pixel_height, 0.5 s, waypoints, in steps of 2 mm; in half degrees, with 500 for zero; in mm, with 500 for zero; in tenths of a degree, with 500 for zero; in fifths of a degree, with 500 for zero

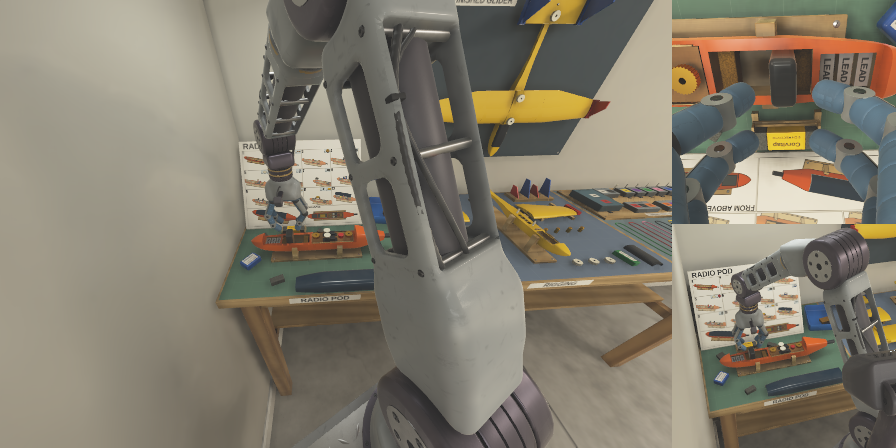R -140 403 531, 0 100 1, -100 0 -7, 35, tips 18 -25 146, 18 26 146, -18 25 146, -18 -26 147. Base. Head -30 38. Camera 1368, 0 61 79, 100 0 0

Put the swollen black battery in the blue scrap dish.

R289229470500500500502t500499500i500501500m500501500r500499500 B500500501 E501500
